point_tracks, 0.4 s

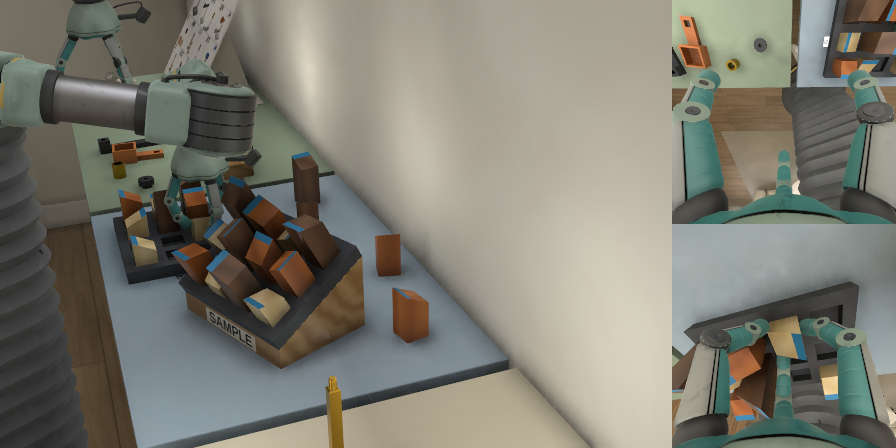R -226 -5 1514, 0 89 45, -46 40 -79, 40, tips 0 -28 147, 25 14 146, -24 14 146. L -428 -259 1620, 4 90 43, 74 26 -62, 142, tips 0 82 147, 71 -41 147, -71 -41 147. Base. Camera 681, -5 -90 -43
0: (198.0, 155.0, 1.459)
1: (213.0, 212.9, 1.537)
2: (192.8, 227.0, 1.490)
3: (0.000, -0.028, 0.147)
4: (0.025, 0.014, 0.146)
5: (-0.024, 0.014, 0.146)
10: (91.4, 16.2, 1.569)
11: (128.3, 89.0, 1.570)
12: (77.2, 75.0, 1.670)
13: (0.000, 0.082, 0.147)
14: (0.071, -0.041, 0.147)
15: (-0.071, -0.041, 0.147)
base: (0.000, 0.000, 0.000)

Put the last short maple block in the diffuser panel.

0: (194.7, 155.8, 1.463)
1: (213.8, 212.8, 1.543)
2: (190.6, 229.2, 1.489)
3: (0.000, -0.033, 0.147)
4: (0.029, 0.017, 0.146)
5: (-0.029, 0.016, 0.146)
10: (91.2, 16.2, 1.568)
11: (128.2, 89.0, 1.570)
12: (77.1, 75.0, 1.670)
